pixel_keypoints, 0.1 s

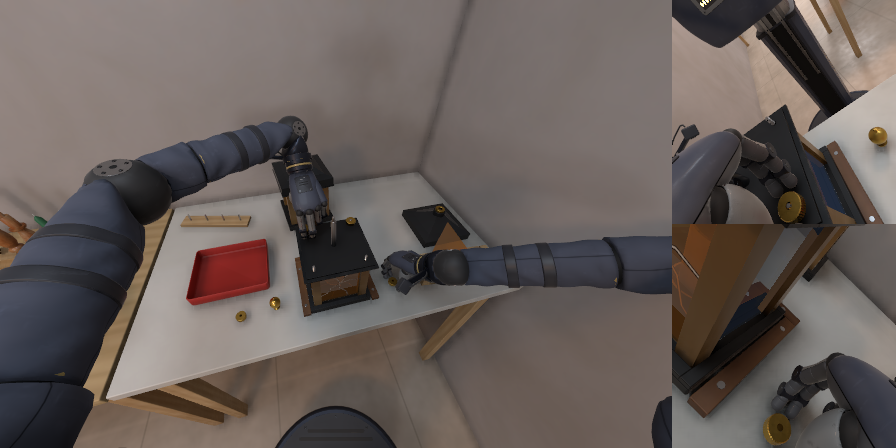R 165 163 651, -4 71 70, -45 -64 62, 34, tips 15 23 124, 24 71 125, 7 72 125, -10 40 66, -21 39 59. L -77 9 572, 2 71 70, -32 -66 68, 31, tips 15 -24 124, 24 -70 126, 6 -69 125, -10 -40 66, -22 -39 59. Base. Head 0 45. Camera 589, 0 -71 -71

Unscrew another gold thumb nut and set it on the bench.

R566545500563596496550570504t500500500i500500500m500500500r500500500l500500500 L463445500471496496467513505t500495500i500506500m500504500r500500500l500500500 E500500
